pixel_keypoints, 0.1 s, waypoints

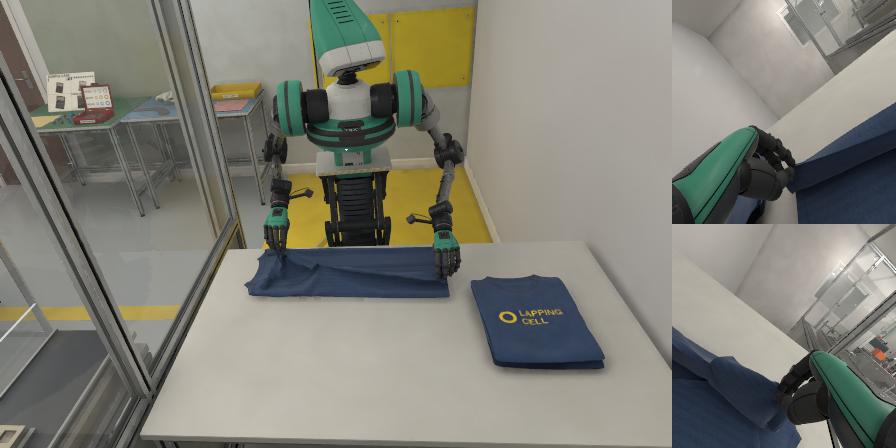R -177 80 1507, 6 97 22, -11 22 -97, 0, tips 15 45 122, 18 58 126, 4 54 124, -12 50 122, -27 51 110. L 336 157 1423, 5 100 9, 11 -9 99, 0, tips 19 -45 122, 26 -58 126, 4 -54 124, -12 -51 122, -28 -53 109. Base. Camera 977, -8 -84 -53

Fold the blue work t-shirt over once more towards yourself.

R444482500t505527484i502478490m500492496r500500500l500500500 L603516498603571500604573500t501472484i494521490m500508496r500500500l500499500 B500500500
